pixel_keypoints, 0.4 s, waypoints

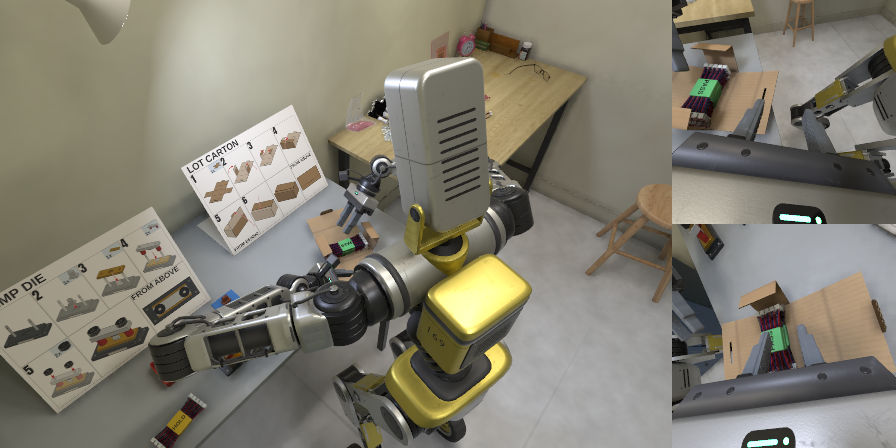R 24 6 1244, -51 83 24, -39 -47 79, 36. L 47 159 1102, 70 5 71, 41 79 -46, 54. Base. Camera 991, -1 -68 -74

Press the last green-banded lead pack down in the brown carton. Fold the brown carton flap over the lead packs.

R528452501511509501503496501 L489595509527609508515574508
